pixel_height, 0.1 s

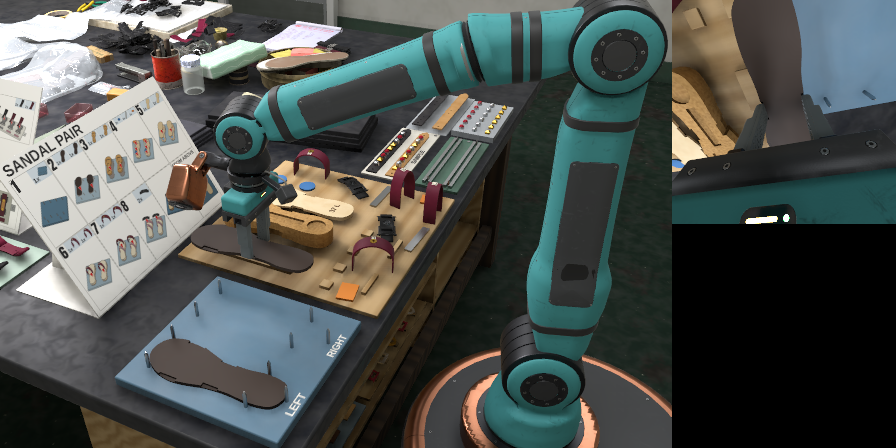R -150 710 1011, 0 100 1, -44 0 -90, 45. Camera 805, -1 55 83, 100 1 0

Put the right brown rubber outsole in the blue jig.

R259261100499500500494
